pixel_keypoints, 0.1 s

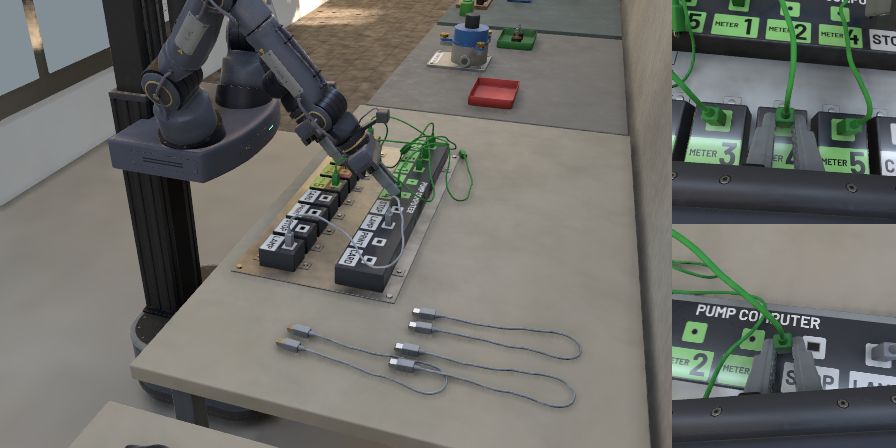R 123 -78 1466, 64 70 31, -12 49 -86, 15. L 12 -156 1598, 61 77 20, -33 48 -82, 15. Base. Camera 754, 0 -86 -50

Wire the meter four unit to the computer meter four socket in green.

R524382508558440503559446512 L472339500502402504505397496 B500500500
